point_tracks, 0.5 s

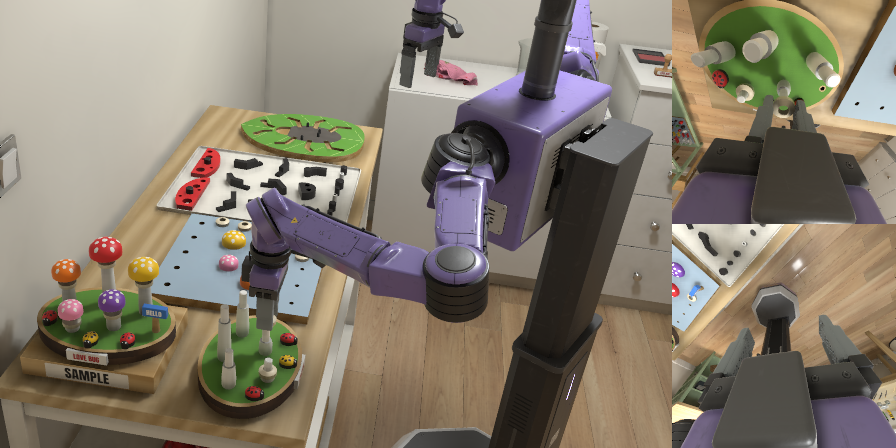R 190 -342 1789, -8 85 52, 61 -37 70, 94. L -123 164 1384, -8 85 52, 15 -51 85, 31. Camera 983, 8 -85 -52
0: (424.8, 23.8, 1.727)
1: (403.9, 80.9, 1.750)
2: (430.6, 69.3, 1.829)
10: (269.0, 259.6, 1.322)
11: (269.5, 306.5, 1.406)
12: (263.1, 323.8, 1.363)

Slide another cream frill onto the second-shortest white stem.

0: (424.8, 23.8, 1.727)
1: (403.8, 80.9, 1.750)
2: (430.6, 69.3, 1.829)
10: (267.7, 273.6, 1.337)
11: (266.3, 324.4, 1.408)
12: (263.8, 331.3, 1.391)
